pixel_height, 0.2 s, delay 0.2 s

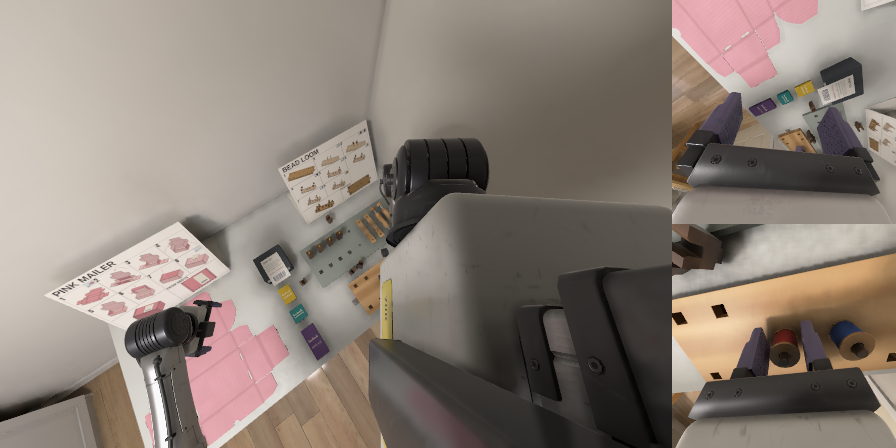R 208 929 134, -13 97 20, 82 0 57, 40. L -337 645 -37, 0 100 0, 7 0 100, 94. Base. Head -86 69. Camera 974, 0 93 36, 100 0 0

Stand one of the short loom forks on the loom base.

R387274074499501500500
